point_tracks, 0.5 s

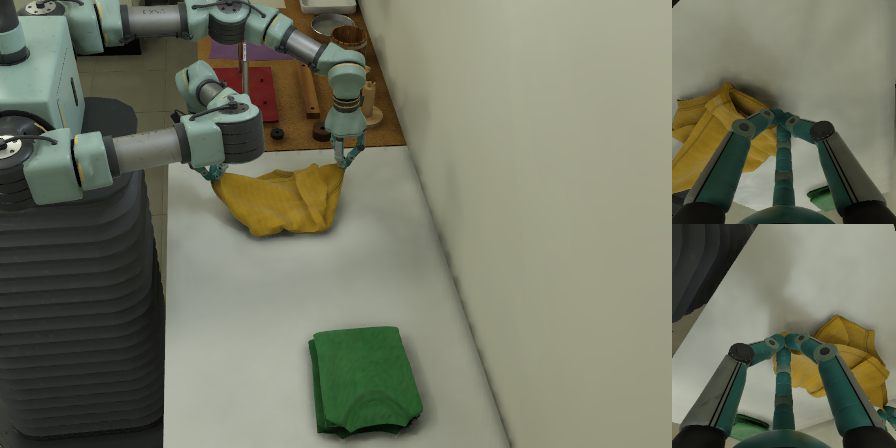R -282 -115 1635, 0 72 69, 91 -28 30, 1, tips 0 -7 148, 7 5 148, -8 4 147. L 22 -149 1700, -1 76 65, 99 -9 12, 0, tips 0 2 147, 8 -4 149, -8 -5 148. Base. Camera 1995, 6 -70 -71
0: (204.3, 129.2, 1.552)
1: (206.3, 173.4, 1.632)
2: (215.1, 171.0, 1.638)
3: (0.000, -0.007, 0.148)
4: (0.007, 0.005, 0.148)
5: (-0.008, 0.004, 0.147)
10: (345.0, 116.6, 1.622)
11: (348.3, 159.7, 1.702)
12: (340.0, 160.4, 1.699)
13: (0.000, 0.002, 0.147)
14: (0.008, -0.004, 0.149)
15: (-0.008, -0.005, 0.148)
base: (0.000, 0.000, 0.000)

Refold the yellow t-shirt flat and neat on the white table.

0: (204.4, 129.1, 1.552)
1: (203.0, 174.2, 1.630)
2: (218.3, 170.1, 1.640)
3: (0.000, 0.013, 0.136)
4: (-0.017, -0.010, 0.131)
5: (0.014, -0.008, 0.132)
10: (343.0, 119.9, 1.663)
11: (347.8, 162.6, 1.741)
12: (331.6, 163.3, 1.735)
13: (0.000, -0.014, 0.137)
14: (-0.018, 0.010, 0.130)
15: (0.016, 0.009, 0.131)
